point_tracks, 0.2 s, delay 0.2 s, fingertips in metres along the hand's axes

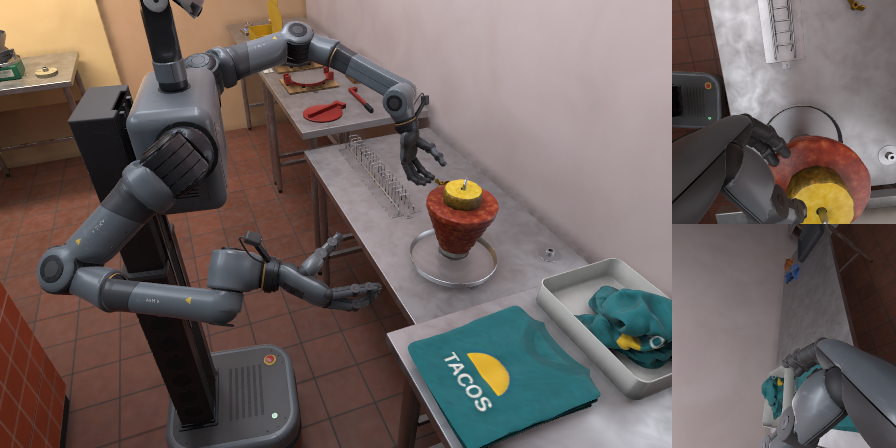R 34 73 849, 83 -41 37, 54 77 -34, 96, tips 17 -13 122, 29 106 123, 6 107 125, -18 107 121. L 277 -152 1316, 71 69 -15, 35 -53 -77, 52, tips 17 -12 124, 27 -81 125, 6 -81 125, -16 -82 121. Base. Camera 1775, -2 -79 -61
0: (296.3, 294.4, 0.804)
1: (336.3, 238.1, 0.869)
2: (371.6, 289.6, 0.829)
3 thumb: (0.017, -0.013, 0.122)
4 index: (0.029, 0.106, 0.123)
5 middle: (0.006, 0.107, 0.125)
6 ring: (-0.018, 0.107, 0.121)
10: (402.6, 140.4, 1.334)
11: (440.6, 160.7, 1.289)
12: (427.3, 176.6, 1.344)
13 thumb: (0.017, -0.012, 0.124)
14 index: (0.027, -0.081, 0.125)
15 middle: (0.006, -0.081, 0.125)
16 ring: (-0.016, -0.082, 0.121)
base: (0.000, 0.000, 0.000)

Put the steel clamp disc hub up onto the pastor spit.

0: (296.1, 294.2, 0.804)
1: (336.1, 238.0, 0.869)
2: (371.4, 289.5, 0.829)
10: (394.7, 120.8, 1.318)
11: (432.8, 140.7, 1.272)
12: (419.8, 157.6, 1.328)
13 thumb: (0.018, -0.013, 0.124)
